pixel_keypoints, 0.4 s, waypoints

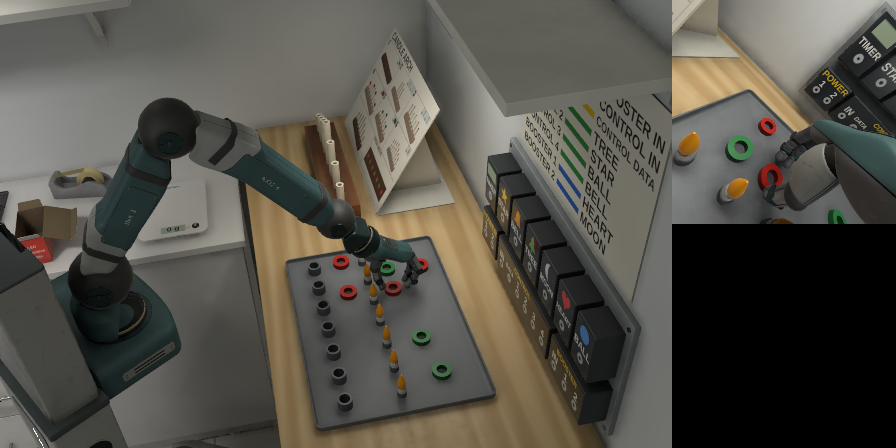R 121 120 1568, 7 77 64, 98 -18 11, 35, tips 15 22 125, 24 72 125, 6 72 125. Base. Camera 1131, -7 -77 -64

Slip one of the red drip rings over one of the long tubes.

R556526505548593506565589504t501507499i499495500m500494499 B500500500
